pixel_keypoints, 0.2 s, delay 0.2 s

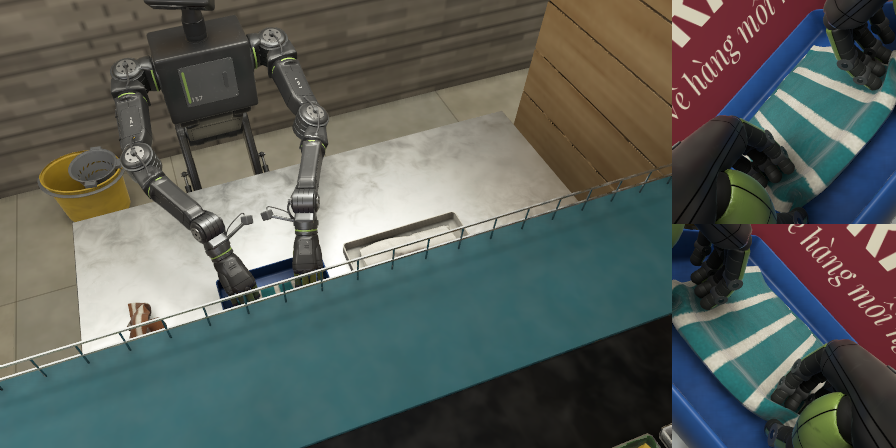R -228 194 1514, 10 70 71, 60 52 -60, 14, tips 15 34 123, 21 62 125, 4 64 125, -12 59 121, -27 61 109. L -88 156 1539, 2 72 69, -1 -69 72, 32, tips 15 -23 124, 21 -69 125, 4 -69 125, -13 -70 122, -27 -72 110. Base. Camera 2164, -2 -64 -77

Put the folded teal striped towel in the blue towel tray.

R403565501409601504418616499t499492501i500505500m500504500r500508500l500508500 L463540501467581494466590509t503470491i499515497m500508498r500506500l500506500 B500500500
